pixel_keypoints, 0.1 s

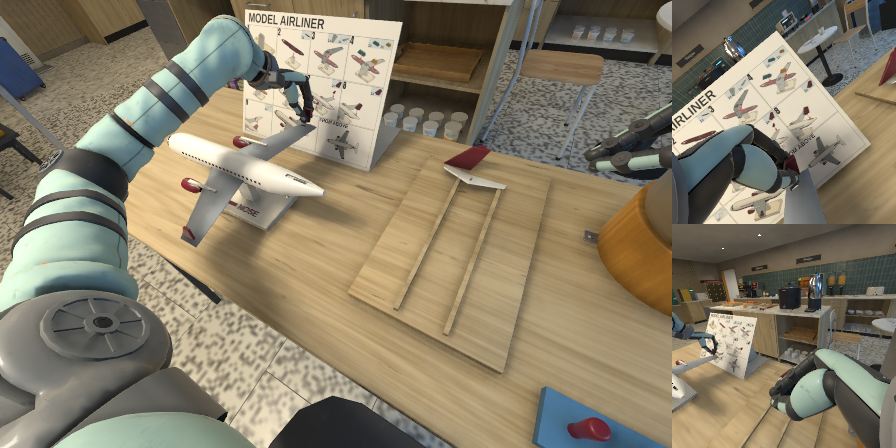R 246 -61 263, -62 25 75, 36 -76 54, 0, tips 11 34 103, 18 40 105, 3 41 105. L -65 -236 615, 26 63 73, -50 73 -45, 1, tips 12 -33 105, 17 -46 105, 3 -47 105. Base. Head 32 42. Camera 472, -11 -61 -78

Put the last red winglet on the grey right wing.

R921277500t500502499i501501500m501500500 L447249501467340502471335497t501490497i500508497m500503499 E499500
